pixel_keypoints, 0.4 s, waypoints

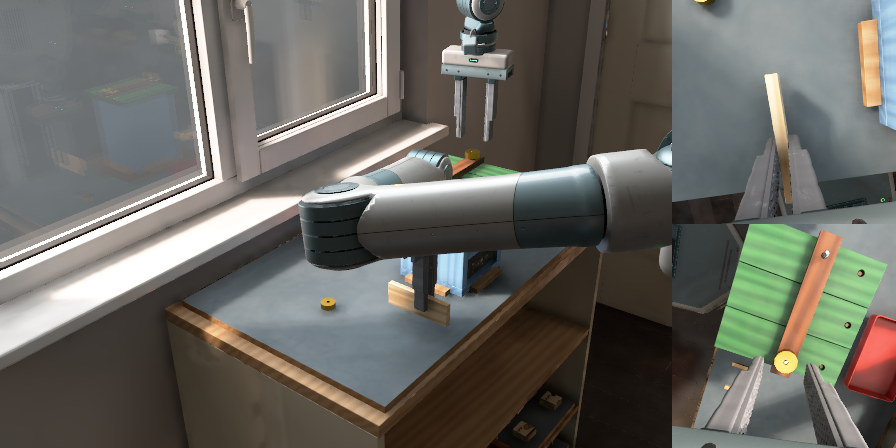R 278 -184 1460, 5 89 46, -88 -19 45, 46. L 163 142 1344, 4 89 45, 66 -37 66, 11. Base. Camera 816, -4 -89 -45

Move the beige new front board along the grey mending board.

R638285505649377500623366509 L588542506589623503584630508
